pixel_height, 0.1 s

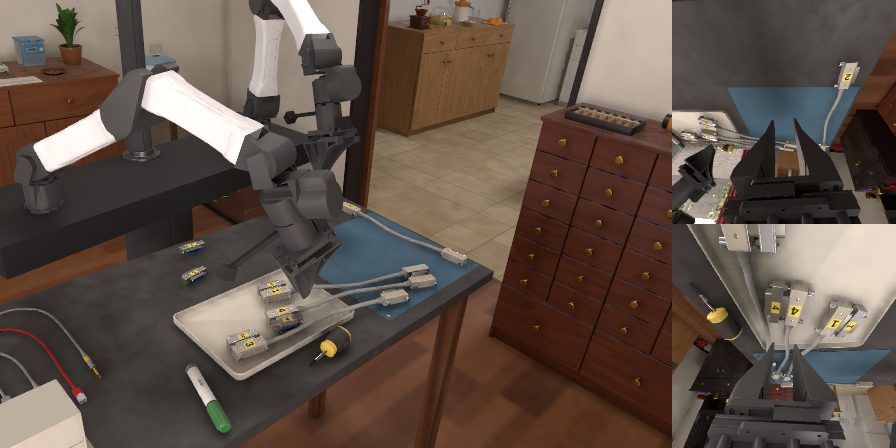R -21 553 805, 40 89 22, -50 1 87, 26. L 2 480 1171, 18 94 -30, 68 10 73, 26. Camera 617, 4 46 89, 100 -8 0

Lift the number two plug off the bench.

L338176116516500507500
